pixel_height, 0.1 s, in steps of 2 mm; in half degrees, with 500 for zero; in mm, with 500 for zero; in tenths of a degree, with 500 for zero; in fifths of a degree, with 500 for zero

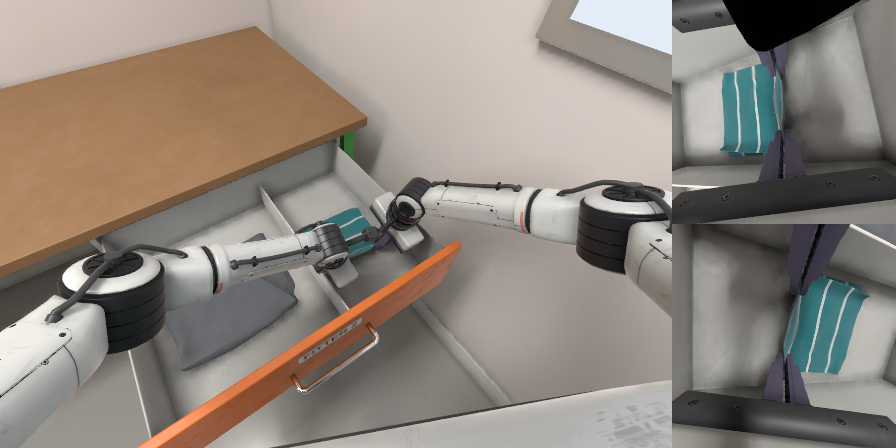R 111 685 457, -16 96 24, -52 -29 80, 5. L 2 683 391, 6 92 38, 52 29 -80, 4. Base. Head -9 53. Camera 1321, 0 80 61, 100 0 0

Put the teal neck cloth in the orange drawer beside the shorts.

R378243319496500498516 L337265319496500497516 B500500500
